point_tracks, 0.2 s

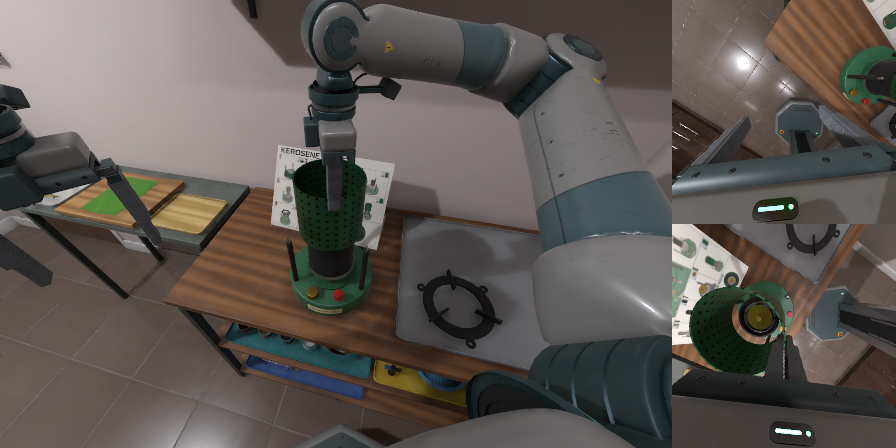R -4 -42 481, 0 72 69, 12 69 -72, 4. L -351 44 374, 0 72 70, 84 -38 39, 128. Base. Camera 689, 0 -72 -70
0: (332.7, 142.1, 0.398)
1: (332.1, 197.4, 0.489)
2: (333.6, 205.0, 0.473)
10: (32.6, 186.9, 0.290)
11: (155.8, 232.9, 0.403)
12: (35.8, 275.6, 0.345)
base: (0.000, 0.000, 0.000)

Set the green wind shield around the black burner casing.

0: (332.9, 148.9, 0.402)
1: (332.5, 202.2, 0.494)
2: (333.7, 208.9, 0.480)
10: (32.5, 186.9, 0.290)
11: (155.7, 232.9, 0.403)
12: (35.7, 275.7, 0.345)
base: (0.000, 0.000, 0.001)
